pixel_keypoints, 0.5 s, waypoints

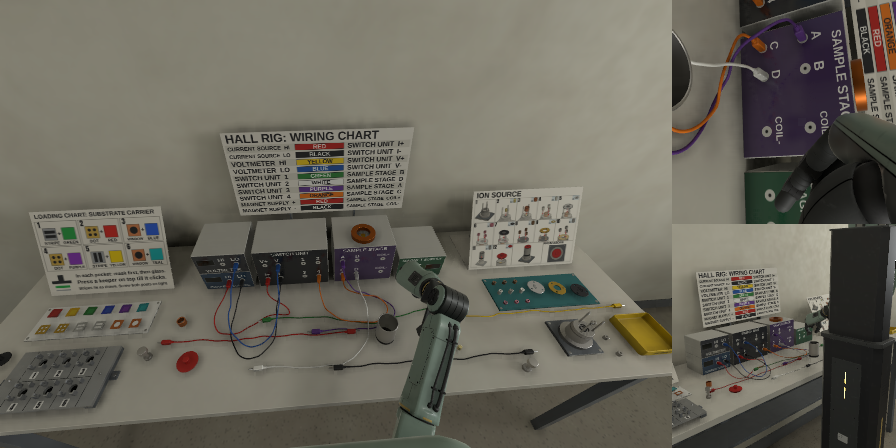R 260 194 875, 45 28 85, -67 -53 53, 11, tips 19 35 149, 21 77 150, 8 53 90, -13 48 80. Base. Head 86 42. Camera 841, 0 -74 -67

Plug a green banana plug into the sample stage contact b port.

R586592528601608511596599508t500500500i500500500m500499499r500501499 B500500500
